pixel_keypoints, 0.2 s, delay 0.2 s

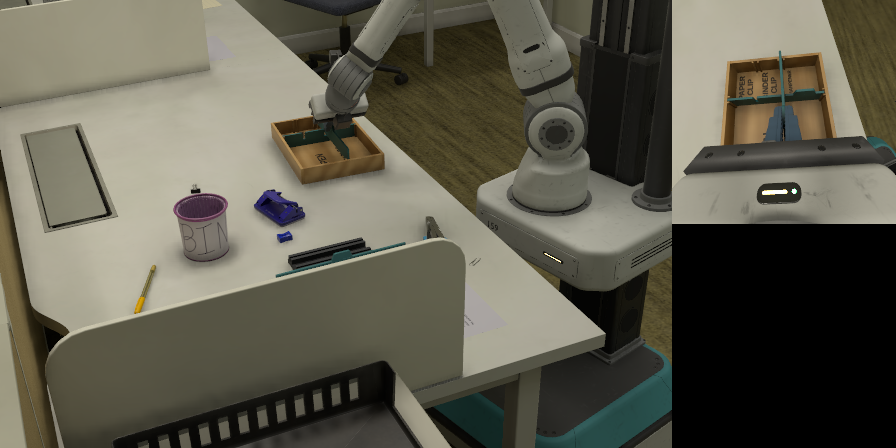R -12 -213 1975, -18 31 93, 95 -19 24, 3. Base. Camera 870, -5 -86 -50

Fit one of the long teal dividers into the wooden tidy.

R504331505485367504503363506 B500500500
